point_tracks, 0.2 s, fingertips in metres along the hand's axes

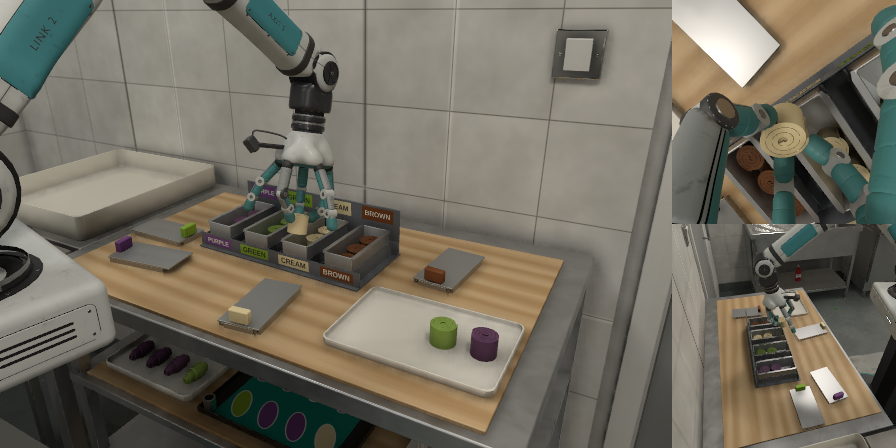R -68 -18 999, -12 98 17, 55 -8 83, 31, tips 0 -22 146, 93 -30 143, 14 20 146, -14 20 146, -94 -30 143. Base. Camera 492, -2 -92 -39
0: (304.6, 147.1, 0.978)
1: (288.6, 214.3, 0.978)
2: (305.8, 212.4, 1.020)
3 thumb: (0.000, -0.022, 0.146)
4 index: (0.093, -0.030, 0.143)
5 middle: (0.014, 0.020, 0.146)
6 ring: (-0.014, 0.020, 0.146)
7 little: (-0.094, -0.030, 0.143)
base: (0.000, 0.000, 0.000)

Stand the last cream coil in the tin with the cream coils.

0: (309.9, 150.9, 1.006)
1: (296.3, 215.9, 1.011)
2: (307.5, 214.6, 1.041)
3 thumb: (0.000, -0.018, 0.144)
5 middle: (0.011, 0.017, 0.144)
6 ring: (-0.012, 0.017, 0.145)
7 little: (-0.095, -0.031, 0.143)
base: (0.000, 0.000, 0.001)
